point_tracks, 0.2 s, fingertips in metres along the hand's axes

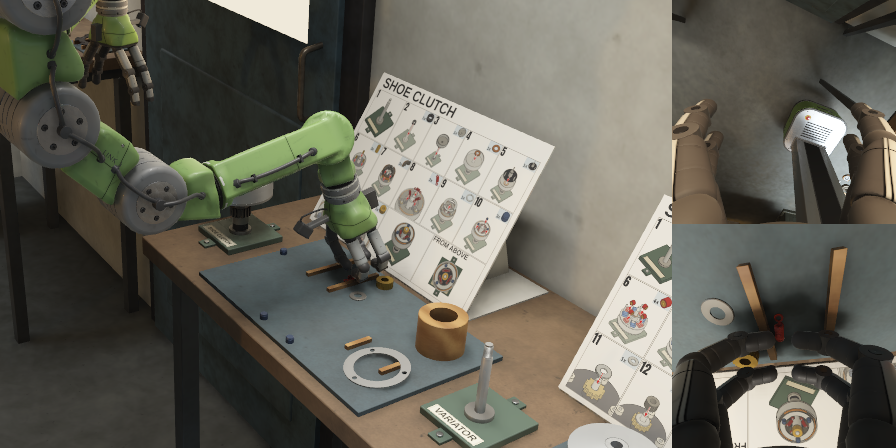R 44 74 1572, 22 81 55, -47 -40 78, 13, tips 19 -15 130, 18 15 130, -18 15 130, -18 -14 130. L -434 -267 1884, -6 90 43, 82 29 -50, 126, tips 18 74 147, 18 -74 147, -18 -74 147, -18 74 147. Base. Camera 762, 5 -90 -43
0: (345.8, 208.6, 1.506)
1: (366.8, 272.7, 1.559)
2: (356.8, 263.7, 1.585)
3 thumb: (0.019, -0.015, 0.130)
4 index: (0.018, 0.015, 0.130)
5 middle: (-0.018, 0.015, 0.130)
6 ring: (-0.018, -0.014, 0.130)
10: (111.8, 27.0, 1.832)
11: (140.9, 95.7, 1.848)
12: (88.8, 79.3, 1.921)
13 thumb: (0.018, 0.074, 0.147)
14 index: (0.018, -0.074, 0.147)
15 middle: (-0.018, -0.074, 0.147)
16 ring: (-0.018, 0.074, 0.147)
base: (0.000, 0.000, 0.000)

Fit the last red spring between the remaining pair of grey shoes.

0: (345.2, 209.5, 1.510)
1: (365.9, 273.4, 1.563)
2: (355.8, 264.5, 1.589)
3 thumb: (0.019, -0.015, 0.131)
6 ring: (-0.018, -0.015, 0.130)
10: (111.7, 27.0, 1.832)
11: (140.8, 95.7, 1.848)
12: (88.7, 79.3, 1.921)
